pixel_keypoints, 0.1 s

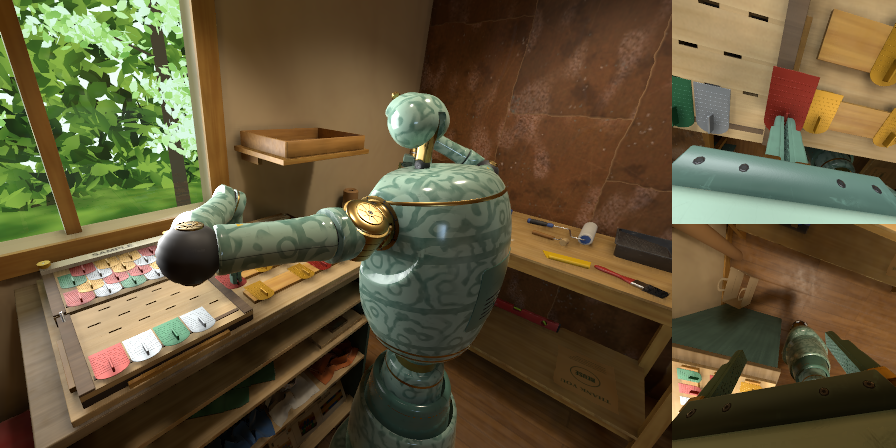R 324 -167 1261, -7 92 39, 97 16 -19, 110. L -267 144 797, -3 93 38, 69 -25 68, 3. Base. Camera 567, 6 -92 -40

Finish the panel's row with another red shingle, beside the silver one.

R580397500560437500591443500 L388532439395595438391597444 B500500500
